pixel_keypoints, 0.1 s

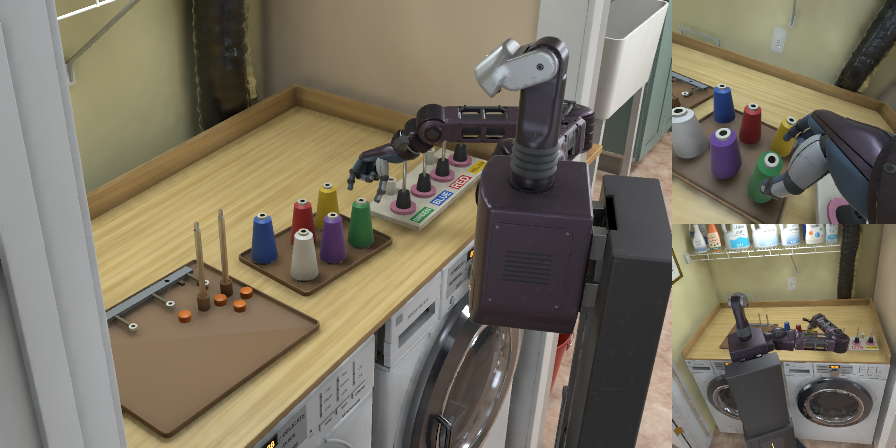R 58 -67 1899, -30 93 21, -75 -36 56, 39, tips 13 4 104, 12 75 105, 5 37 62, -9 34 55, -18 33 50. Base. Camera 1054, 0 -85 -52

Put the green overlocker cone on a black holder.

R543384505536473505514458505t500500500m500500499r500500500l500500499 B500500500
